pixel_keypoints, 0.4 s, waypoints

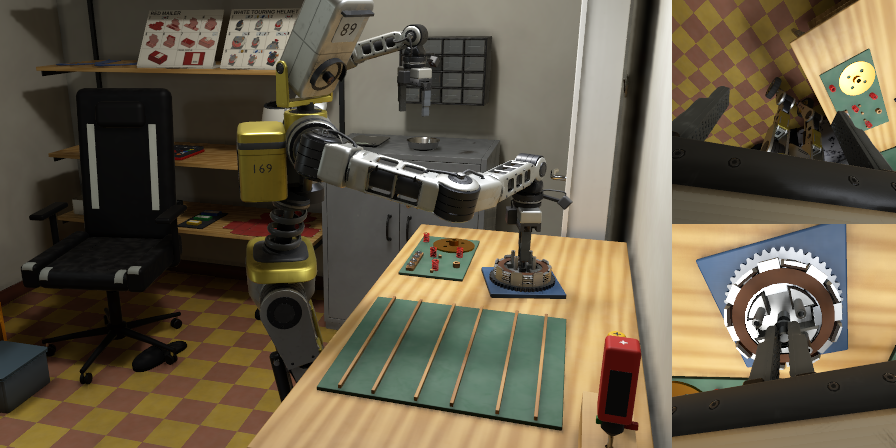R 442 71 1622, 2 95 30, -8 30 -95, 11. L 226 -333 2003, 1 95 30, 46 26 -85, 110. Base. Camera 640, -1 -95 -30

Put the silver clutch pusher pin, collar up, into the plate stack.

R688480503684551500685556506 B500500500
